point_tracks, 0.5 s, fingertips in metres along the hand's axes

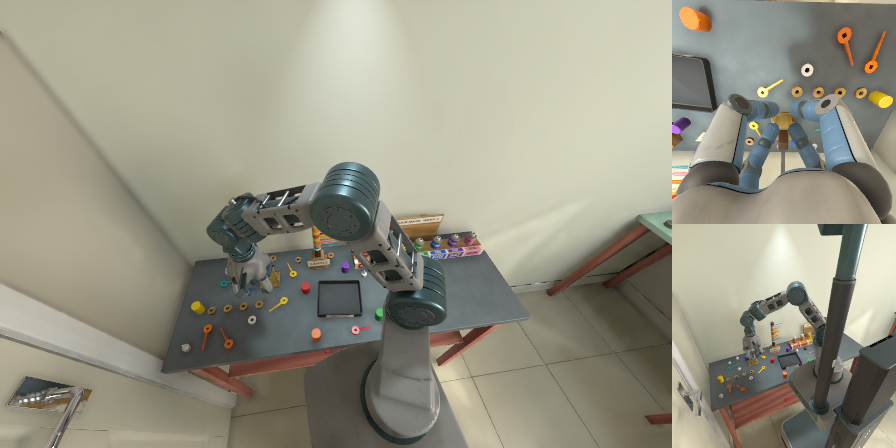R -231 182 706, 0 68 73, -81 -43 40, 25, tips 0 -22 157, 22 0 158, 0 22 157, -23 0 158. Base. Camera 789, 0 -68 -73
0: (246.7, 261.5, 0.618)
1: (263.0, 288.1, 0.697)
2: (252.8, 280.0, 0.715)
3 thumb: (0.000, -0.022, 0.157)
4 index: (0.022, 0.000, 0.158)
5 middle: (0.000, 0.022, 0.157)
6 ring: (-0.023, 0.000, 0.158)
base: (0.000, 0.000, 0.000)

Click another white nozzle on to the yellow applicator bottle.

0: (218.4, 255.1, 0.666)
1: (236.5, 280.5, 0.745)
2: (227.7, 272.9, 0.764)
4 index: (0.023, 0.000, 0.158)
6 ring: (-0.023, 0.000, 0.157)
